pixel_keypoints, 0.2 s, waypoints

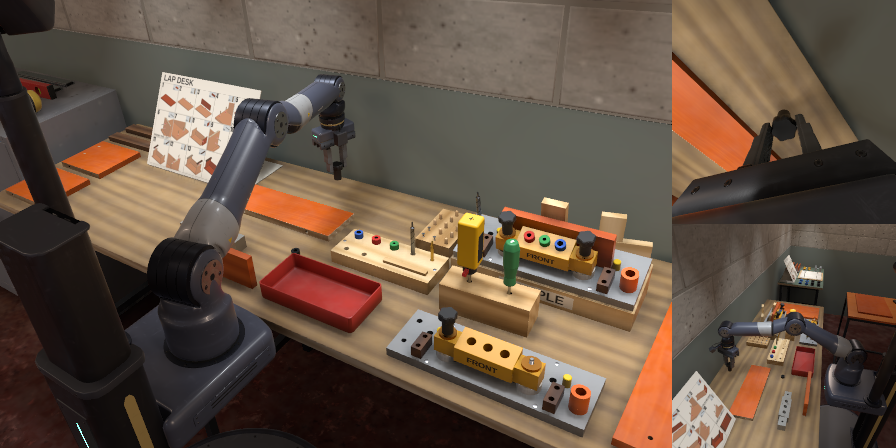R 2 -164 1722, 9 83 55, 83 -37 42, 34. Base. Camera 899, -9 -83 -55

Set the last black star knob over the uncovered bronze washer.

R495321476493388477505378477
